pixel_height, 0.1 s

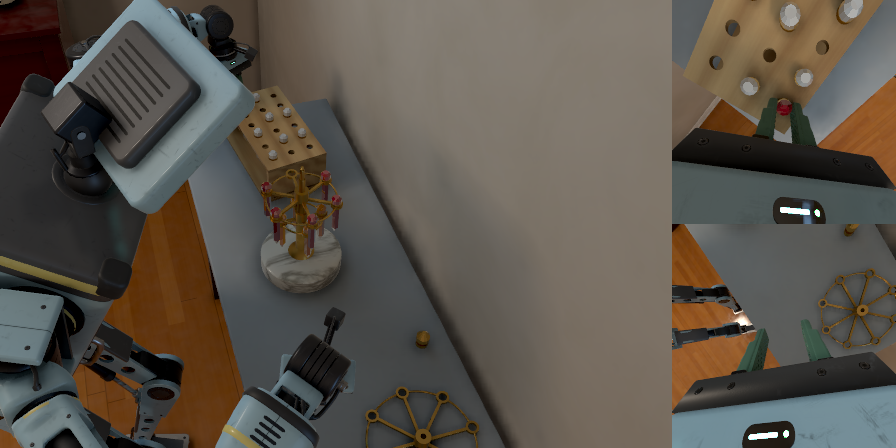R 15 1000 561, 2 90 43, 100 1 -6, 46. L -209 1097 1426, 20 97 -17, -66 1 -75, 20. Base. Camera 1220, 3 74 67, 100 -5 0

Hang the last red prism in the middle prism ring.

L236092142500500500480 B500500500
